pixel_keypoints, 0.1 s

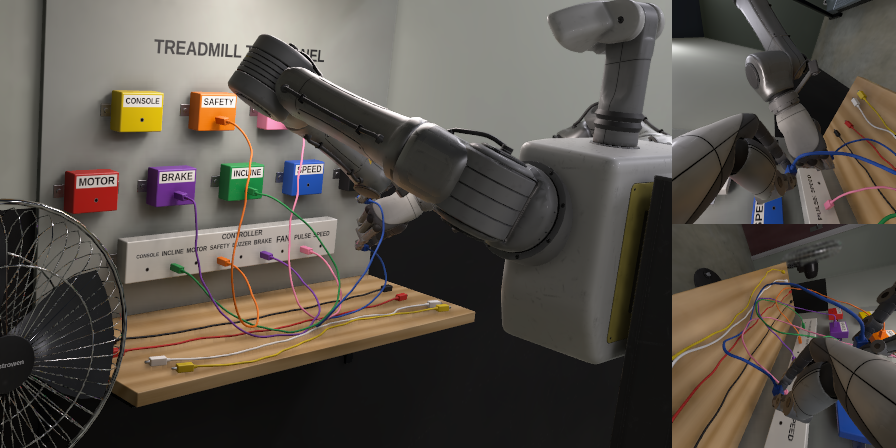R 59 41 2012, -51 54 67, -76 6 -64, 0, tips 17 40 134, 19 63 135, 7 48 68, -11 46 60. L 64 -56 1916, -52 53 67, -65 27 -71, 2, tips 16 -36 134, 18 -58 135, 7 -49 68, -11 -47 60. Base. Camera 588, 10 -97 -21

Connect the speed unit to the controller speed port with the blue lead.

R551485514521531511514532510t503527488i503472487m500499500r500499501 L546397521513449524518446521t504472489i505528486m500501500r500500501 B500500500
